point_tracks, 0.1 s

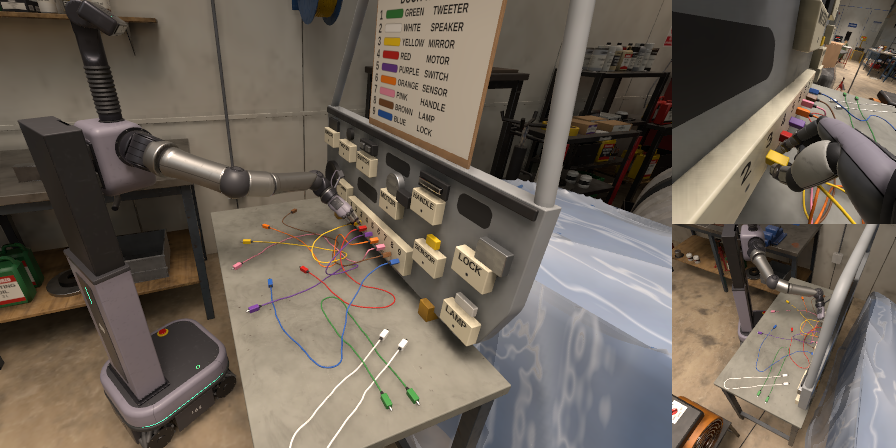R 72 -12 1197, 56 58 59, 39 45 -80, 3, tips 7 30 103, 12 54 107, 5 38 53, -8 37 47. Base. Camera 673, 3 -88 -48
0: (336.6, 198.0, 1.126)
1: (354.2, 218.0, 1.207)
2: (357.1, 221.0, 1.188)
3: (0.007, 0.030, 0.103)
4: (0.012, 0.054, 0.107)
5: (0.005, 0.038, 0.053)
6: (-0.008, 0.037, 0.047)
base: (0.000, 0.000, 0.000)

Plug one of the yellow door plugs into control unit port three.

0: (333.6, 195.4, 1.116)
1: (351.2, 215.4, 1.198)
2: (354.7, 218.9, 1.176)
3: (0.008, 0.026, 0.103)
4: (0.012, 0.056, 0.106)
